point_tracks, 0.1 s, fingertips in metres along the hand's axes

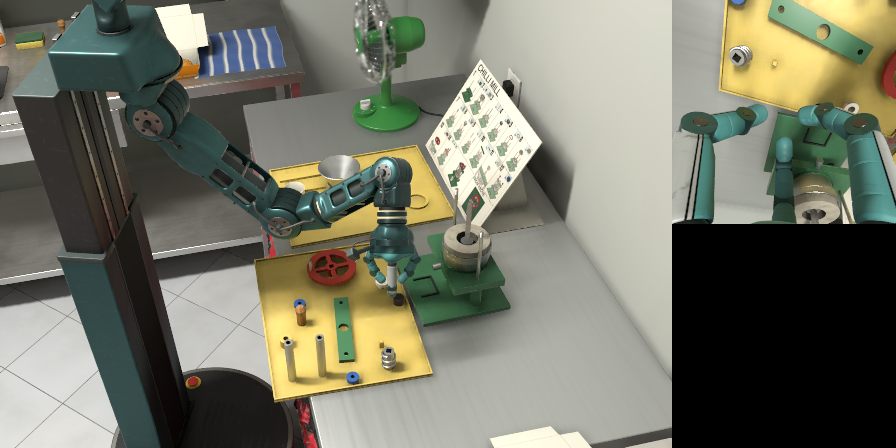R 118 122 1688, 4 77 64, 5 -64 76, 33, tips 0 -28 151, 21 12 150, -20 12 150. Base. Camera 1356, -4 -76 -64
0: (391.1, 238.2, 1.611)
1: (391.1, 290.1, 1.668)
2: (391.0, 272.3, 1.709)
3 thumb: (0.000, -0.028, 0.151)
4 index: (0.021, 0.012, 0.150)
5 middle: (-0.020, 0.012, 0.150)
base: (0.000, 0.000, 0.000)

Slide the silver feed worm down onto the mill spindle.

0: (387.2, 255.7, 1.606)
1: (384.8, 309.2, 1.659)
2: (389.7, 287.1, 1.708)
3 thumb: (0.000, -0.031, 0.153)
4 index: (0.027, 0.016, 0.153)
5 middle: (-0.027, 0.016, 0.153)
